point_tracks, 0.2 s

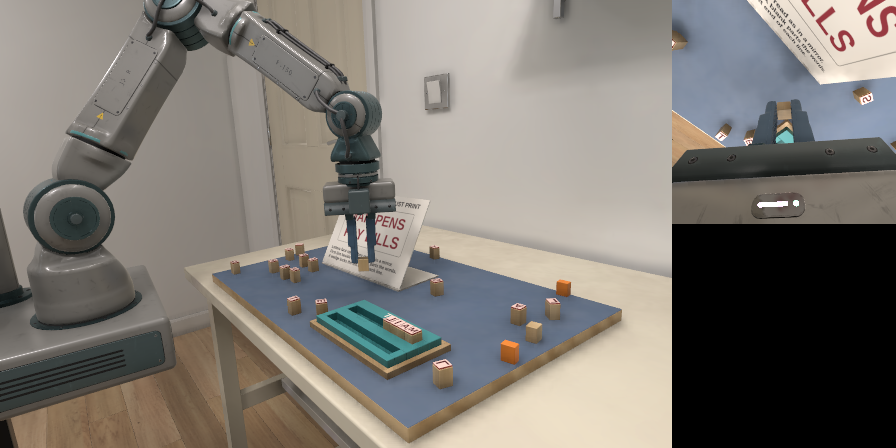R 44 50 722, 7 97 23, 100 -6 -7, 16. Base. Camera 299, -7 -97 -22
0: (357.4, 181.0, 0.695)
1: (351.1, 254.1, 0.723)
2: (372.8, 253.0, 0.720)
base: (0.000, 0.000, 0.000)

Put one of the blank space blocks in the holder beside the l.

0: (362.2, 179.6, 0.638)
1: (360.4, 259.1, 0.664)
2: (373.1, 257.5, 0.667)
